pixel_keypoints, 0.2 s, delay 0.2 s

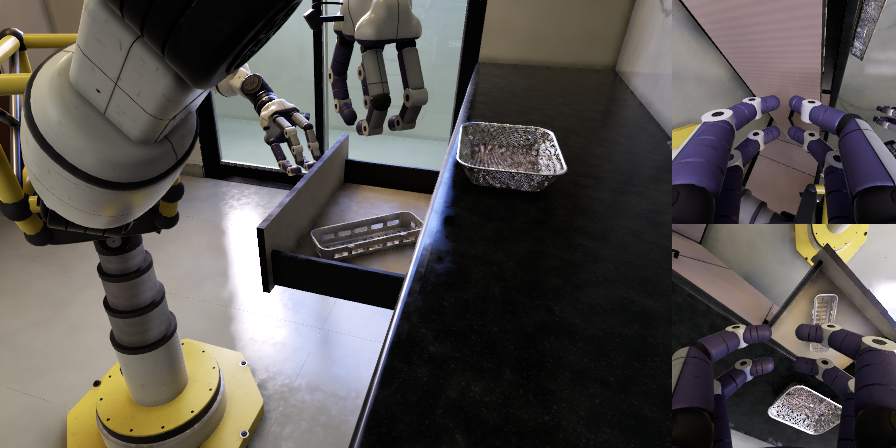R 63 -168 808, 1 86 51, -36 -47 80, 34, tips 29 -30 211, 29 29 211, -29 30 211, -29 -30 211. L -90 -186 1378, 50 75 -43, 23 -60 -77, 14, tips 29 20 235, 29 -20 234, -29 -19 234, -29 20 235. Camera 643, 0 -86 -51

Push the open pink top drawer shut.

R537249500541363500528349500t500500500i500500500m500500500r500500500 L454390518473426521471435516t500500499i500500500m500500500r500500500
